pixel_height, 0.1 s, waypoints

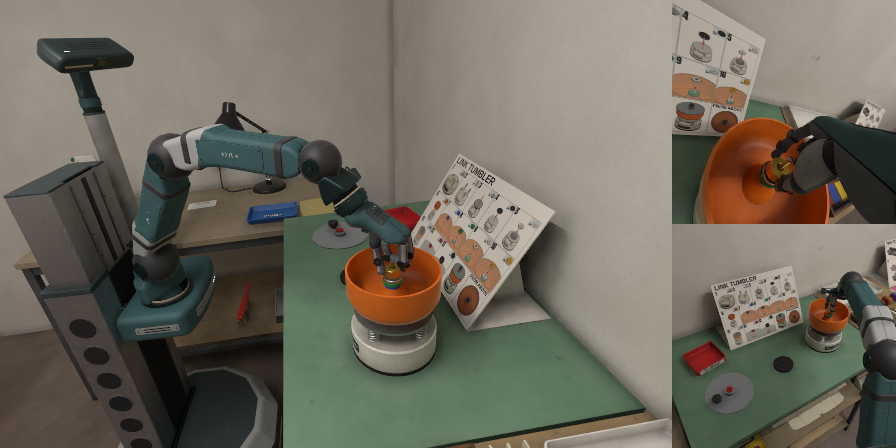R 74 383 582, 7 99 10, 83 0 -56, 6, tips 3 33 125, 28 63 126, 6 44 70. Camera 575, -4 44 90, 100 8 0

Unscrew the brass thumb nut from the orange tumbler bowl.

R391266192500500500494t495502500i503498500m500500500
